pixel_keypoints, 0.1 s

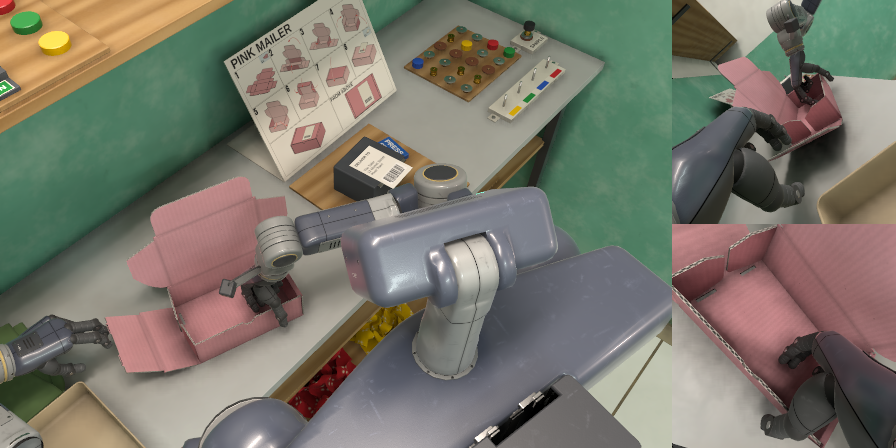R -126 168 1265, 24 79 56, -64 -30 71, 67, tips 15 6 124, 23 86 126, 6 89 125, -10 41 67, -22 39 59. L -425 225 1153, 40 30 87, -67 74 5, 48, tips 15 -15 124, 24 -78 125, 6 -78 126, -10 -40 66, -22 -39 60. Base. Camera 1117, -1 -63 -78

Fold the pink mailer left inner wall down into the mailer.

R415566515451653504422624516t500500500i503524495m500511502r500500500l500500500 L205687516246719514270680515t500497500i500502499m500502500r500500500l501500499 B500500500
